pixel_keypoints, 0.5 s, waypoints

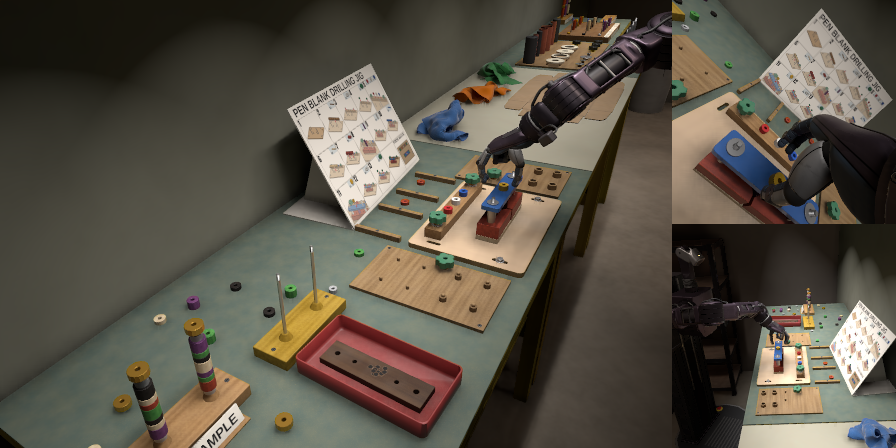R 340 -93 1068, 7 84 53, -86 -23 46, 48, tips 12 9 104, 20 69 105, 5 69 105, -9 35 49, -19 34 44. Base. Camera 588, -5 -86 -51

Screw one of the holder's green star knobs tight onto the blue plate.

R638376428653466433614459429t501500500i499501500m500501500r500499506l501498505 B500500500
